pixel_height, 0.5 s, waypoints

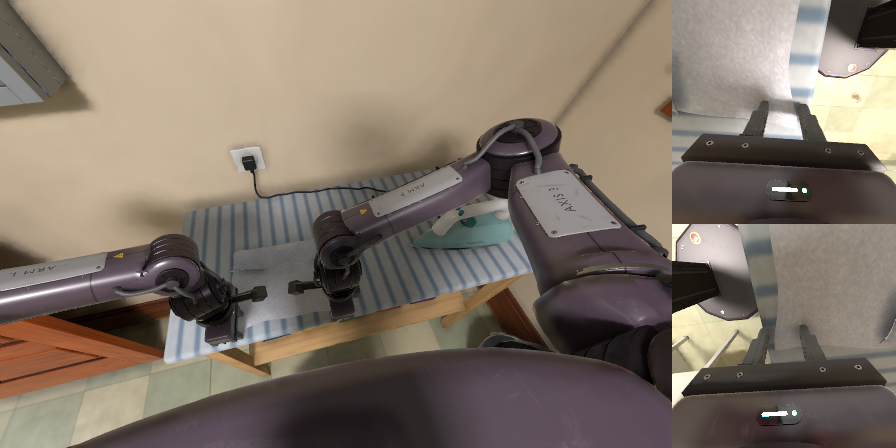R 5 619 199, -1 100 2, -20 -2 98, 42. L -232 618 151, 0 100 1, 20 1 -98, 42. Base. Camera 632, 0 81 58, 100 0 0

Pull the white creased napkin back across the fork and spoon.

R336301009500500500473 L237321012500500500473 B500499500
